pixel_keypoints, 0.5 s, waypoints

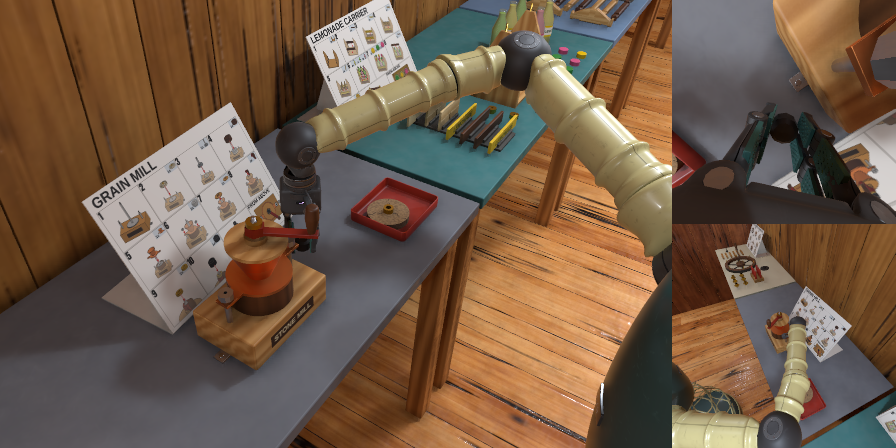R -71 32 1277, -1 78 63, -100 4 -6, 30. Base. Camera 903, 0 -77 -63

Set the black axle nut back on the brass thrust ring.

R448377382460452396443464382 B500500500
